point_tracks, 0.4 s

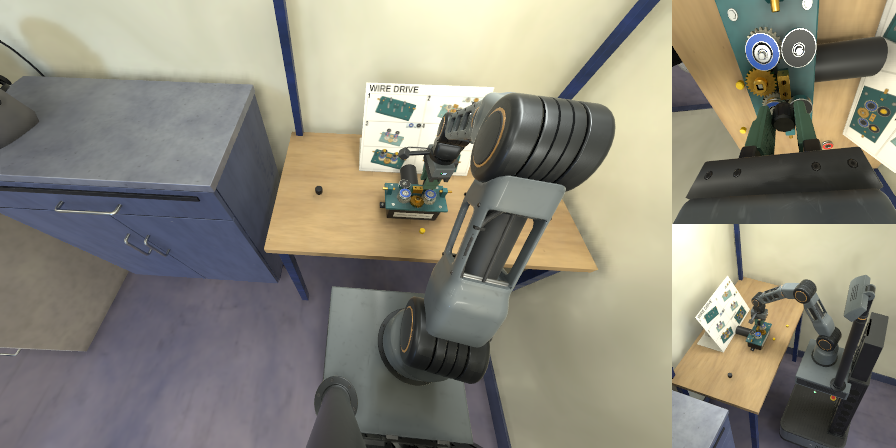R 286 -132 735, -1 50 87, 0 -87 50, 26. Base. Head 5 60. Camera 716, 0 -51 -86
0: (443.6, 150.3, 0.631)
1: (429.4, 186.0, 0.723)
2: (426.4, 174.3, 0.747)
base: (0.000, 0.000, 0.000)
head: (0.080, 1.041)

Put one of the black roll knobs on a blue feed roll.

0: (450.2, 157.3, 0.630)
1: (436.2, 191.0, 0.725)
2: (431.3, 181.4, 0.743)
